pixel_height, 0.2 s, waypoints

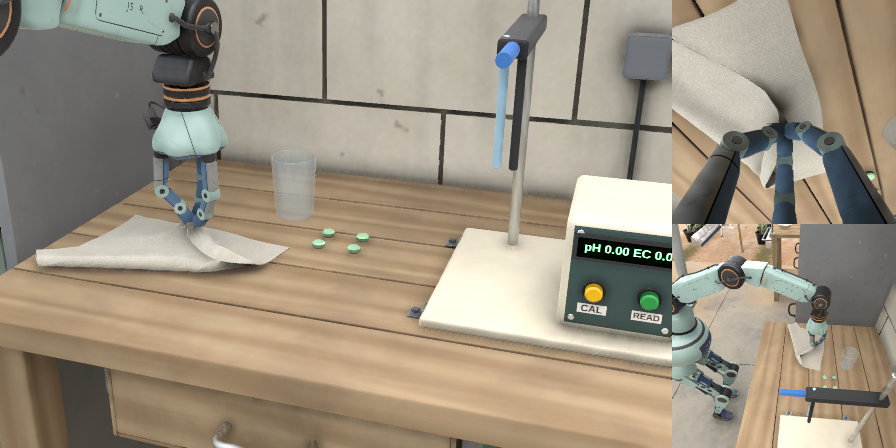R -190 419 1055, -1 100 0, 96 0 26, 0, tips 0 -7 147, 7 4 147, -6 5 148. Camera 463, 0 38 92, 100 0 0

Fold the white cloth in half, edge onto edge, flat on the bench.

R208214041501519500533t500525483i469482473m531481472
